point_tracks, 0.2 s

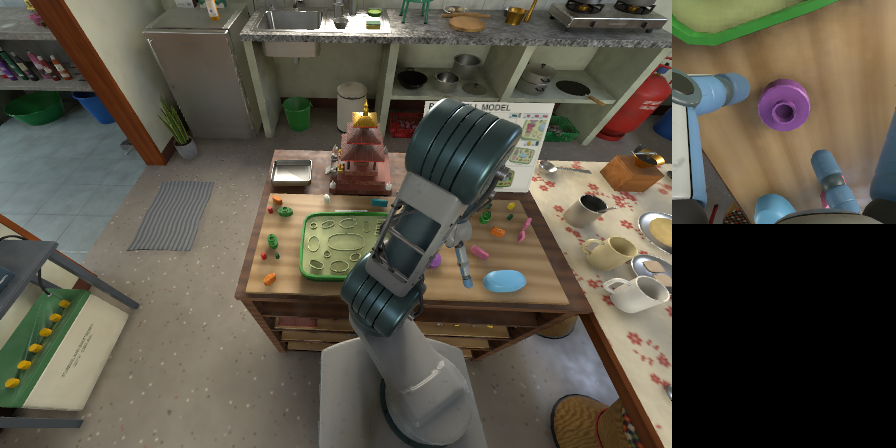R 285 73 777, 0 60 80, 90 -35 26, 79, tips 0 -49 158, 124 0 138, 0 49 158, -124 0 138. Base. Camera 742, 0 -60 -80
0: (449.1, 223.5, 0.681)
1: (420.7, 255.1, 0.765)
2: (448.8, 242.2, 0.790)
3: (0.000, -0.049, 0.158)
4: (0.124, 0.000, 0.138)
5: (0.000, 0.049, 0.158)
6: (-0.124, 0.000, 0.138)
base: (0.000, 0.000, 0.000)

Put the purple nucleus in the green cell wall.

0: (447.5, 227.0, 0.693)
1: (421.5, 257.1, 0.778)
2: (445.7, 245.6, 0.801)
3: (0.000, -0.043, 0.158)
5: (0.000, 0.043, 0.158)
